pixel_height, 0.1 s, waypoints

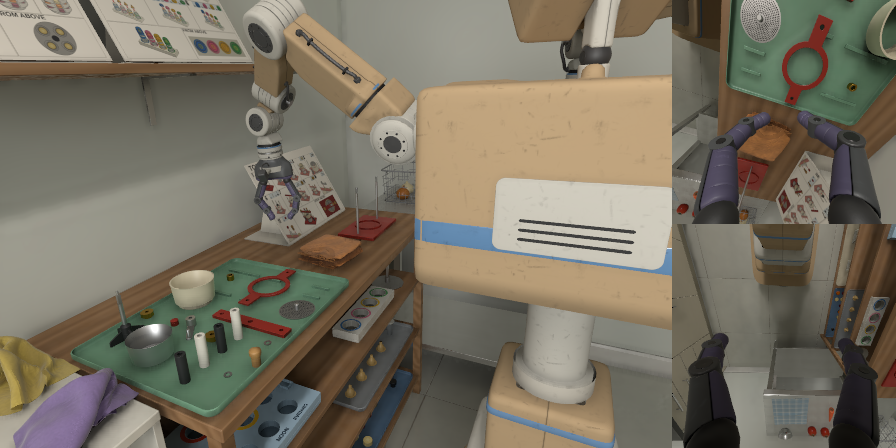R 474 190 852, 0 100 0, -87 0 49, 126, tips 0 -74 146, 0 74 147. L -156 316 1011, 6 100 6, -99 5 13, 31, tips 0 24 146, 0 -24 147. Base. Camera 518, -2 33 94, 100 5 0

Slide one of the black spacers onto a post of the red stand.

R571163329500500500500i500500500 L259234170496436501501t500500500i500500500 B500500499
